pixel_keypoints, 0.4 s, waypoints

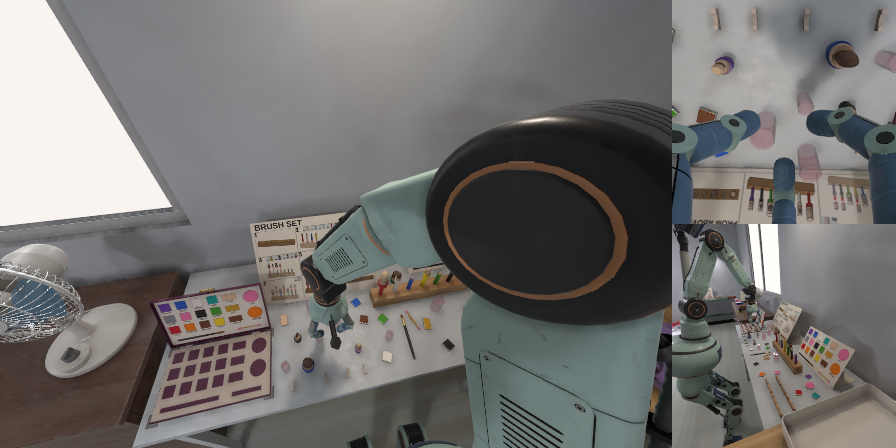R -18 271 601, 1 74 67, -95 -20 24, 40, tips 0 -29 146, 24 14 147, -24 14 147. Base. Camera 730, 0 -75 -67

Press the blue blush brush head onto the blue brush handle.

R465665493481699492458686495t500500500i499500500m500500500
